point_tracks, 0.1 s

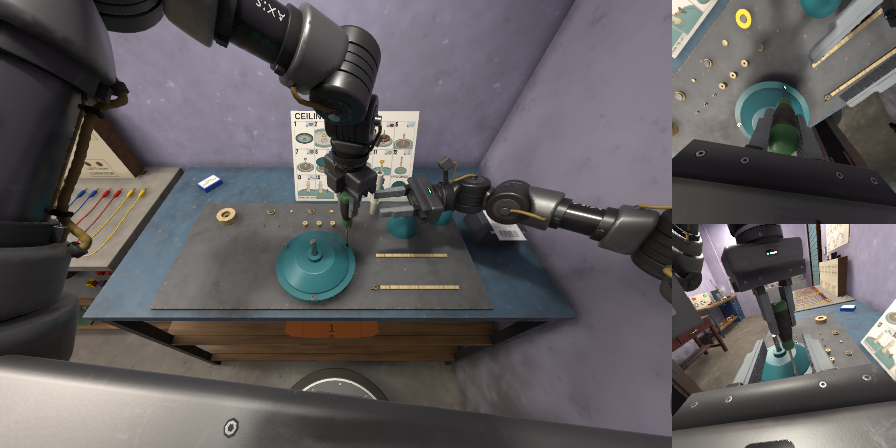R 107 -48 523, -99 11 -1, -9 -76 64, 50. L 27 -39 520, 1 64 77, 61 61 -51, 29. Base. Head 6 50. Camera 587, 0 -64 -77
0: (431.6, 196.9, 0.525)
1: (384.2, 213.3, 0.501)
2: (377.6, 192.1, 0.546)
10: (348.8, 162.6, 0.427)
11: (353.6, 212.6, 0.507)
12: (340.2, 200.5, 0.532)
base: (0.000, 0.000, 0.000)
head: (0.099, 0.872)

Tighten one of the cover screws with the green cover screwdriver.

0: (431.6, 196.9, 0.525)
1: (384.3, 213.3, 0.501)
2: (377.7, 192.1, 0.547)
10: (349.0, 163.5, 0.431)
11: (347.1, 210.1, 0.517)
12: (346.0, 203.9, 0.529)
